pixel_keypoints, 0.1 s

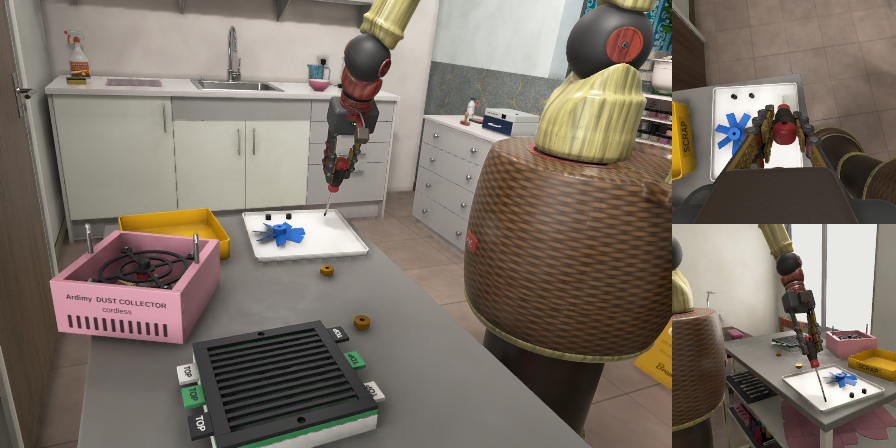R 5 -120 1055, -19 64 75, 96 -4 27, 30. Camera 434, 7 -92 -37

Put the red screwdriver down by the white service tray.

R513368497493435491512435490
